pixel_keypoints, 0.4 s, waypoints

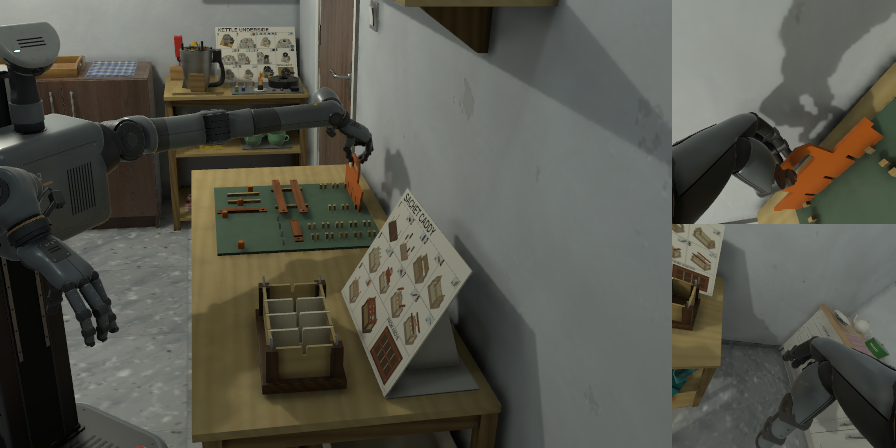R -398 145 1153, -2 91 40, 87 22 -44, 96, tips 17 -13 122, 29 106 123, 6 107 125, -18 107 121. L 63 -203 2287, -7 72 69, -99 5 -16, 16, tips 17 -31 124, 25 -63 125, 6 -63 125, -13 -40 67. Base. Camera 879, 2 -91 -40

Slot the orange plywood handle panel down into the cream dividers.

R234534500 L520357502510403502524403503t500500500i500499500m500500500r500500499 B500500500
